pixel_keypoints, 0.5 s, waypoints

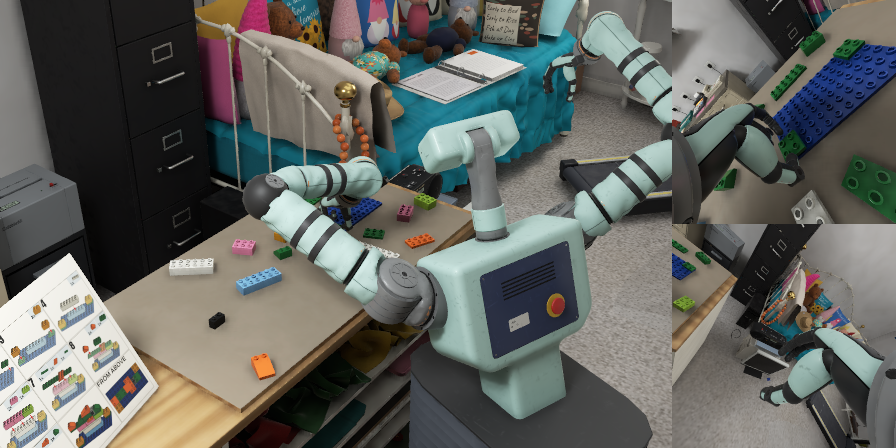R 528 -310 2001, 0 85 52, -54 -44 72, 50, tips 13 8 104, 20 70 105, 5 71 105. L 0 8 2003, 6 83 56, 80 30 -53, 20, tips 14 -17 91, 14 -63 92, 5 -37 53. Base. Camera 1092, -1 -85 -53

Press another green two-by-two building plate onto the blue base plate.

R727231500730310501711297499t500500500i500500500m500501500 L496437499507506498491496500t499500500i500502500m500500510 B500500500
